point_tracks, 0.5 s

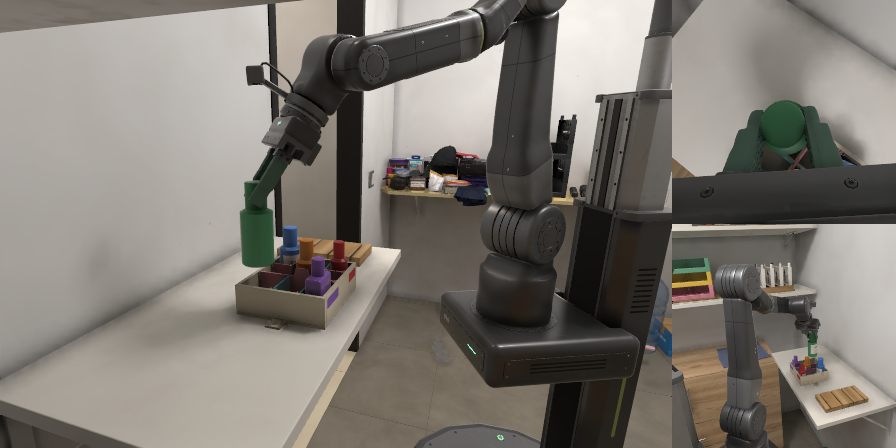R -118 -43 574, -52 86 1, -36 -23 90, 30. Camera 284, 0 -97 -25
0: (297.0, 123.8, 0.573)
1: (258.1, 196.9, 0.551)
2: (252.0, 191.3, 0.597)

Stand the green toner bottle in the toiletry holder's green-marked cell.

0: (301.9, 128.7, 0.579)
1: (261.9, 199.3, 0.571)
2: (259.3, 197.0, 0.589)
